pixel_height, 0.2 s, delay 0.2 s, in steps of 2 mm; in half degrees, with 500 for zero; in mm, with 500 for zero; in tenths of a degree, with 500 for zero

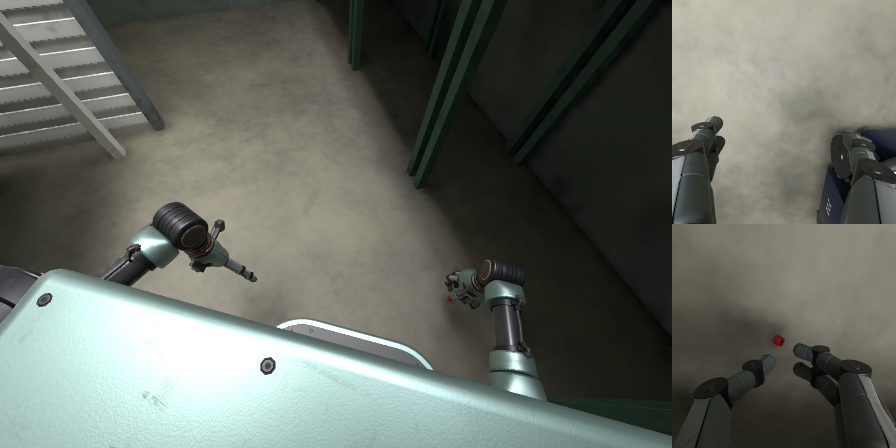R 366 822 241, -1 99 12, -48 -11 87, 18, tips 0 -18 144, 12 18 146, -12 17 146. L -287 681 255, 0 100 0, 97 0 -25, 126, tips 0 75 145, 12 -74 147, -12 -74 147. Base. Camera 900, 0 86 50, 100 0 0

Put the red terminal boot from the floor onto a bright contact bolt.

R456292036530589527505t500497501i500502501m500503500 L224270110500500500500 B500500500
